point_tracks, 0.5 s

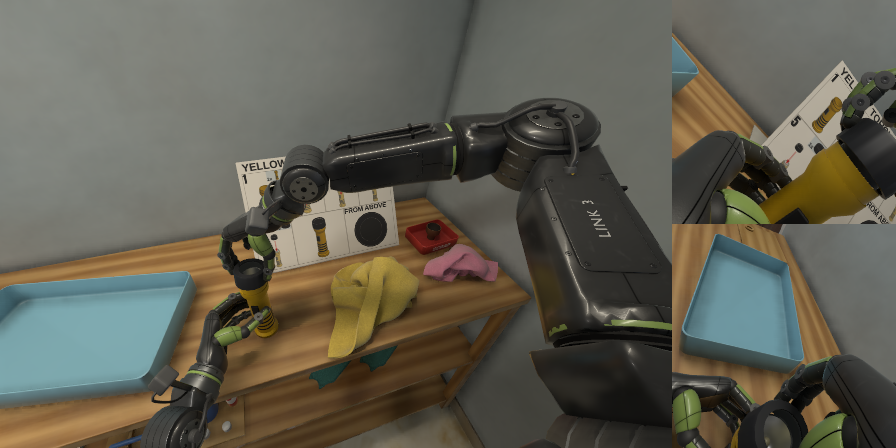R -157 84 484, -5 86 51, -95 -20 23, 50, tips 15 14 124, 24 79 125, 6 79 125, -10 43 56, -22 41 51. L -160 162 537, 73 -42 54, 68 45 -58, 34, tips 15 -22 124, 21 -71 125, 4 -71 125, -13 -71 122, -27 -67 109. Base. Head -22 38. Camera 553, 0 -79 -62
0: (241.0, 211.3, 0.422)
1: (266.7, 273.4, 0.476)
2: (233.1, 264.4, 0.492)
3: (0.015, 0.014, 0.124)
4: (0.024, 0.079, 0.125)
5: (0.006, 0.079, 0.125)
6: (-0.010, 0.043, 0.056)
7: (-0.022, 0.041, 0.051)
10: (196.4, 341.6, 0.472)
11: (263.1, 311.2, 0.521)
12: (249.6, 294.6, 0.552)
13: (0.015, -0.022, 0.124)
14: (0.021, -0.071, 0.125)
15: (0.004, -0.071, 0.125)
16: (-0.013, -0.071, 0.122)
17: (-0.027, -0.067, 0.109)
base: (0.000, 0.000, 0.000)
head: (-0.384, 0.665)

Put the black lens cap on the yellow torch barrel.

0: (234.3, 220.3, 0.412)
1: (262.8, 275.5, 0.480)
2: (236.4, 268.5, 0.493)
3: (0.018, 0.046, 0.116)
4: (0.022, 0.062, 0.122)
5: (0.006, 0.062, 0.121)
6: (-0.010, 0.042, 0.056)
7: (-0.021, 0.041, 0.051)
10: (196.4, 341.8, 0.473)
11: (261.1, 308.9, 0.526)
12: (251.4, 296.9, 0.548)
13: (0.018, -0.062, 0.108)
14: (0.020, -0.048, 0.118)
15: (0.004, -0.059, 0.121)
16: (-0.013, -0.064, 0.120)
17: (-0.028, -0.066, 0.109)
